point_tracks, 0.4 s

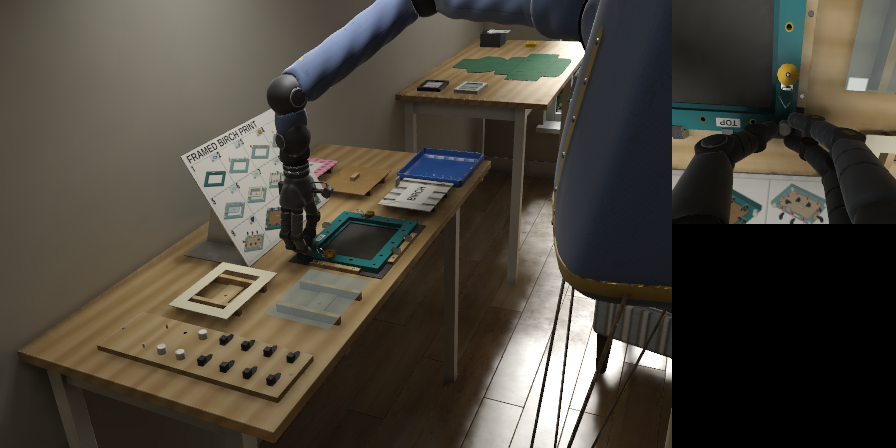R -77 47 1633, 7 90 42, -44 41 -80, 9, tips 0 -19 176, 15 14 178, -15 11 177. Base. Camera 773, -6 -90 -43
0: (298.1, 196.3, 1.582)
1: (305.7, 240.1, 1.645)
2: (299.8, 245.4, 1.621)
3: (0.000, -0.019, 0.176)
4: (0.015, 0.014, 0.178)
5: (-0.015, 0.011, 0.177)
base: (0.000, 0.000, 0.000)

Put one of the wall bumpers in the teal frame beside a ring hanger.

0: (298.1, 195.3, 1.582)
1: (307.3, 237.8, 1.651)
2: (298.0, 246.0, 1.614)
3: (0.000, -0.027, 0.176)
4: (0.015, 0.021, 0.178)
5: (-0.015, 0.020, 0.178)
base: (0.000, 0.000, -0.001)
